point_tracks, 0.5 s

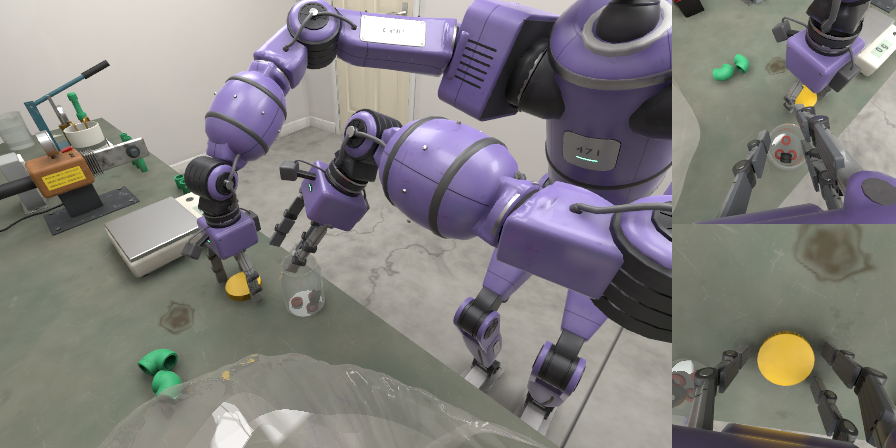R -197 123 750, 7 82 57, -65 -40 65, 94. L -75 48 623, -52 68 52, -18 -68 71, 42. Camera 538, -7 -81 -58
0: (228.9, 236.2, 0.681)
1: (256.2, 295.1, 0.713)
2: (230.5, 268.0, 0.787)
10: (326.9, 202.0, 0.560)
11: (291.1, 237.7, 0.645)
12: (294.4, 263.5, 0.601)

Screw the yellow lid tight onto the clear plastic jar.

0: (228.9, 236.2, 0.681)
1: (251.5, 290.0, 0.726)
2: (234.5, 272.2, 0.774)
10: (381.3, 215.2, 0.610)
11: (324.7, 231.3, 0.696)
12: (335.4, 279.1, 0.600)
